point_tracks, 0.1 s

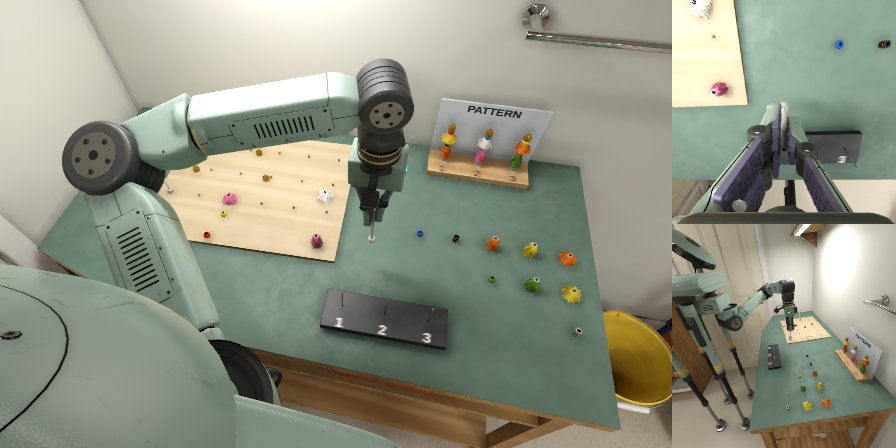R 67 -21 714, 3 56 83, 97 17 -15, 5. Base. Camera 738, -2 -57 -82
0: (377.1, 164.0, 0.615)
1: (366.3, 209.6, 0.716)
2: (380.3, 211.9, 0.713)
base: (0.000, 0.000, 0.000)

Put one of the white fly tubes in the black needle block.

0: (363.2, 176.3, 0.573)
1: (354.9, 223.8, 0.673)
2: (366.9, 225.8, 0.670)
